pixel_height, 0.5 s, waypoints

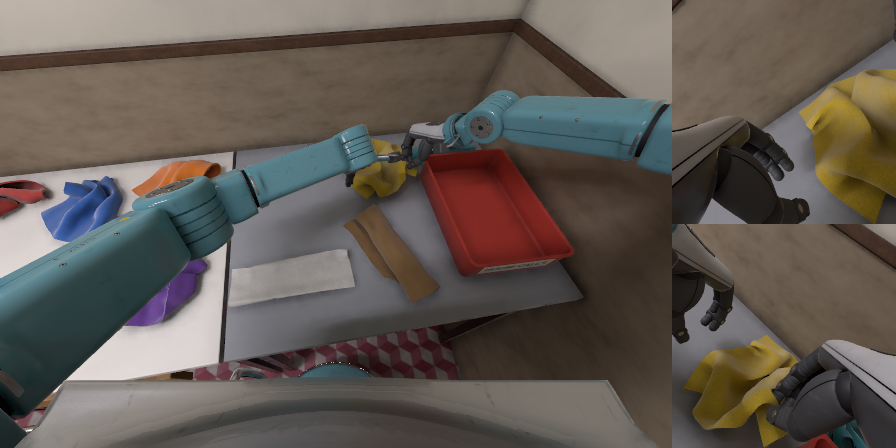R 184 462 478, -16 99 -3, -39 -3 92, 0, tips 16 41 123, 21 55 124, 4 56 124. L 23 498 469, 6 100 7, 33 5 -94, 33, tips 15 -23 124, 21 -71 125, 4 -71 125. Base. Head 0 57. Camera 554, 0 84 54, 100 0 0

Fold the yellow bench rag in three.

R409162093500500500501t500506498i500495498m500499500 L358180042500493497500t500500500i500500500m500500500 B500500500
